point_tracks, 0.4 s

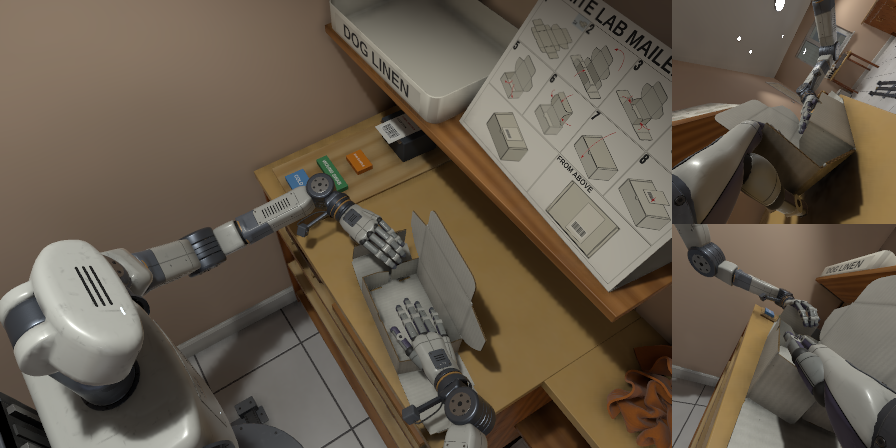R 165 276 1128, -18 19 96, -23 -96 15, 29, tips 55 104 75, 27 143 97, 4 153 102, -17 142 101, -40 123 85. L 116 77 1201, 70 66 25, -21 -15 97, 91, tips 15 6 124, 21 -99 125, 4 -100 125, -13 -100 122, -27 -98 105. Base. Camera 1894, -8 -58 -81
0: (431.0, 353.1, 1.012)
1: (414.0, 361.8, 1.124)
2: (408.1, 339.1, 1.131)
3: (0.055, 0.104, 0.075)
4: (0.027, 0.143, 0.097)
5: (0.004, 0.153, 0.102)
6: (-0.017, 0.142, 0.101)
7: (-0.040, 0.123, 0.085)
10: (348.9, 221.9, 1.171)
11: (378.2, 251.6, 1.255)
12: (392.7, 261.6, 1.147)
13: (0.015, 0.006, 0.124)
14: (0.021, -0.099, 0.125)
15: (0.004, -0.100, 0.125)
16: (-0.013, -0.100, 0.122)
17: (-0.027, -0.098, 0.105)
base: (0.000, 0.000, 0.000)

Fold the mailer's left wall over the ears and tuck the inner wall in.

0: (430.0, 356.9, 1.025)
1: (412.2, 364.5, 1.137)
2: (406.6, 342.2, 1.143)
3: (0.056, 0.104, 0.075)
4: (0.027, 0.143, 0.098)
5: (0.004, 0.153, 0.103)
6: (-0.018, 0.145, 0.097)
7: (-0.040, 0.122, 0.086)
10: (350.3, 222.2, 1.167)
11: (379.4, 252.0, 1.251)
12: (394.2, 262.1, 1.145)
16: (-0.012, -0.100, 0.122)
17: (-0.028, -0.099, 0.105)
